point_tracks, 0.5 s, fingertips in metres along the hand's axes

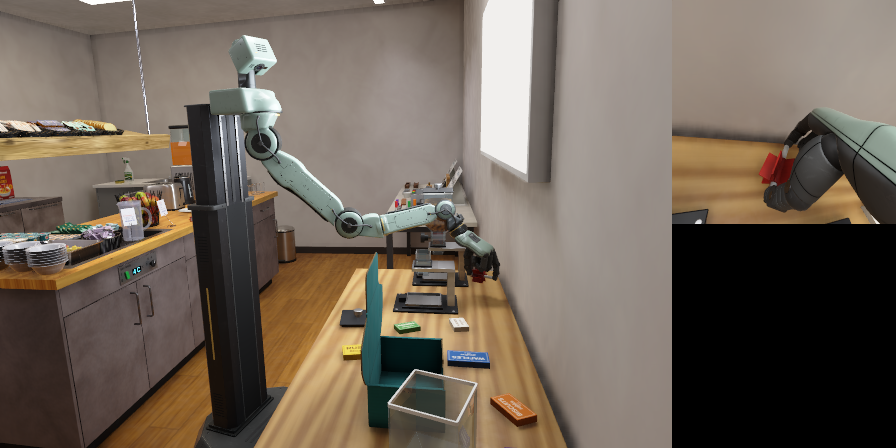R 520 177 1680, 13 94 32, 76 12 -64, 48, tips 20 12 149, 19 106 150, 8 53 79, -13 49 71. Base. Camera 607, -4 -98 -19
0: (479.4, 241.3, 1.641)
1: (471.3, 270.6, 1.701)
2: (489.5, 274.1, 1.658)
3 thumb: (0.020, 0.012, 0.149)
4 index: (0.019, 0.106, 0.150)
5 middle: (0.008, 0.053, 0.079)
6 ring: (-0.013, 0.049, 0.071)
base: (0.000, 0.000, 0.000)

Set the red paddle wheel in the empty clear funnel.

0: (473.5, 213.1, 1.576)
1: (463.8, 243.4, 1.639)
2: (479.6, 245.2, 1.620)
3 thumb: (0.020, 0.028, 0.148)
4 index: (0.020, 0.090, 0.150)
5 middle: (0.008, 0.054, 0.076)
6 ring: (-0.013, 0.051, 0.067)
